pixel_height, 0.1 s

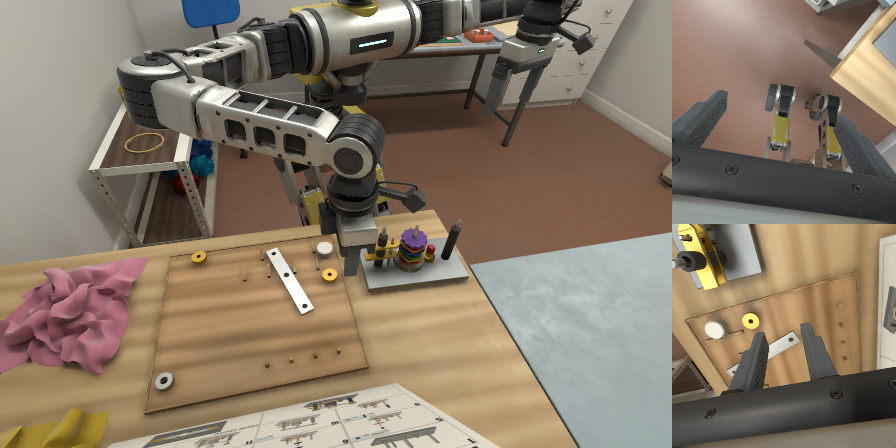R 29 427 350, 0 100 0, 16 0 -99, 34. L 371 316 692, 0 100 0, -84 0 -55, 110. Base. Camera 571, 2 71 71, 100 -2 0

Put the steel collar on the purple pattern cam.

R311276133500500500500 L507100256500500500500 B500500500
